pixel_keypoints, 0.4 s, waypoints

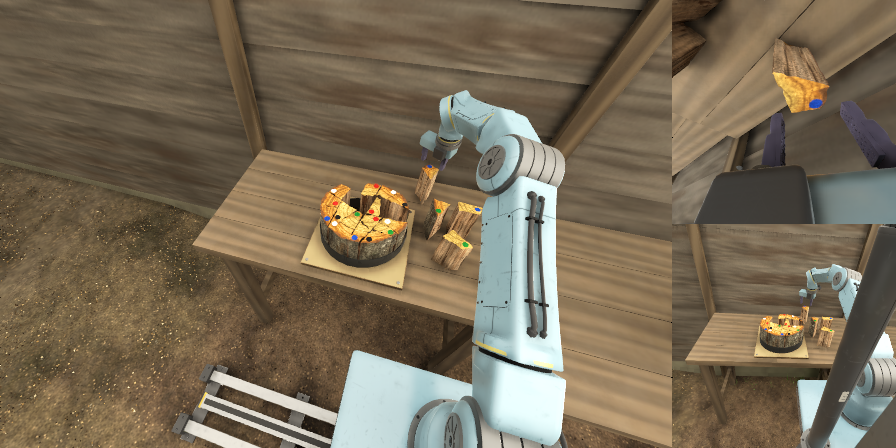R 327 -183 883, 9 54 84, -70 -56 44, 57. Base. Camera 733, 0 -62 -79

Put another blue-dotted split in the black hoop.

R608379532 B500500500
